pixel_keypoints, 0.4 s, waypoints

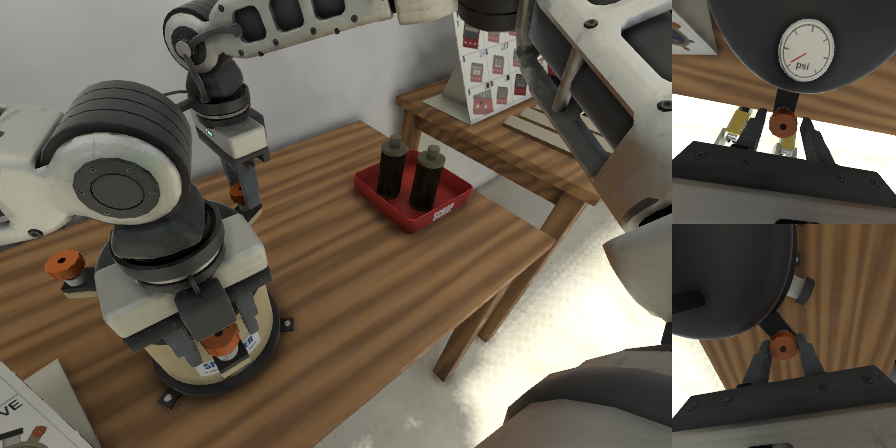R -137 -48 490, 0 71 70, -65 -53 54, 35. L -113 110 325, 0 71 70, 82 -40 41, 48. Base. Camera 507, 0 -71 -70

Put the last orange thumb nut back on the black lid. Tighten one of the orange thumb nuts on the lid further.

R388340500408458517406446484 L344549498399621527368716465 B500500500
